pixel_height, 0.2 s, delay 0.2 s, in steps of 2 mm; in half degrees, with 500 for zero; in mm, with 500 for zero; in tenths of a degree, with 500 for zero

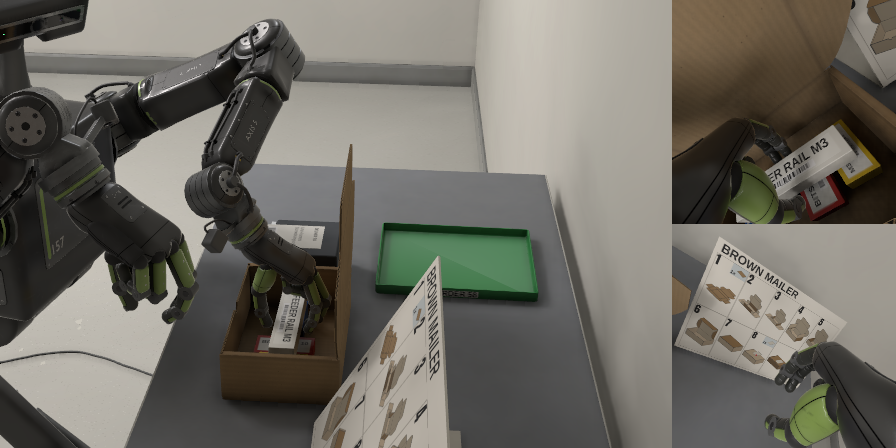R -190 578 932, 0 100 0, 95 0 -32, 34, tips 15 23 125, 24 71 125, 6 71 125, -10 40 66, -22 39 59. L -64 820 1276, -1 100 -2, -100 -1 9, 46, tips 15 -16 124, 24 -77 125, 6 -77 125, -10 -41 62, -21 -40 56. Base. Camera 1723, 0 46 89, 100 -1 0

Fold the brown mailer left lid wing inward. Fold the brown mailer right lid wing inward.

R151302573500500500501t500500500i500500500m500500500r500500500l500500500 L287282483500500500499t500500500i500500500m500500500r500500503l500500502 B500500500
